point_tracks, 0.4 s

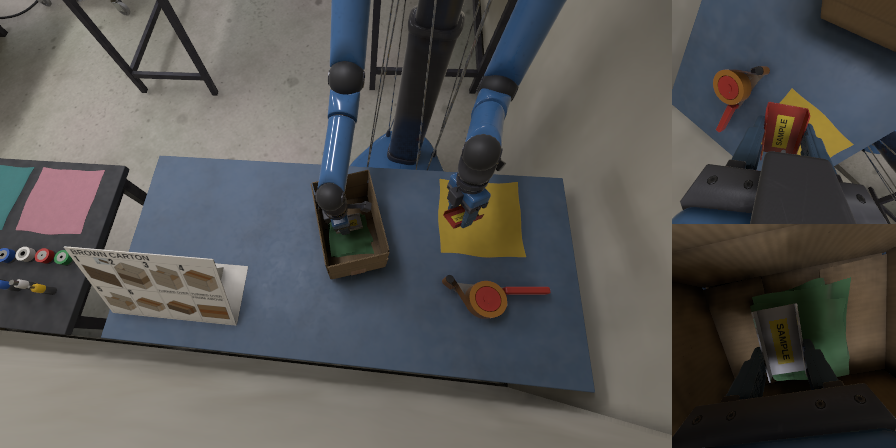R 26 -2 1074, 18 31 93, 20 92 -35, 49. L 328 -25 864, 12 55 82, -38 -74 55, 49. Base. Camera 1067, -6 -34 -94
0: (336.3, 209.6, 0.962)
1: (340.7, 212.8, 1.086)
2: (345.0, 232.1, 1.062)
10: (469.3, 183.9, 0.765)
11: (451.6, 204.2, 0.883)
12: (467.0, 223.2, 0.845)
base: (0.000, 0.000, 0.000)

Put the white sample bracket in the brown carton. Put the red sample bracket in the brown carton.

0: (336.4, 211.0, 0.971)
1: (340.9, 214.8, 1.094)
2: (344.9, 232.7, 1.072)
10: (467.7, 184.3, 0.764)
11: (450.4, 205.2, 0.881)
12: (464.5, 223.1, 0.845)
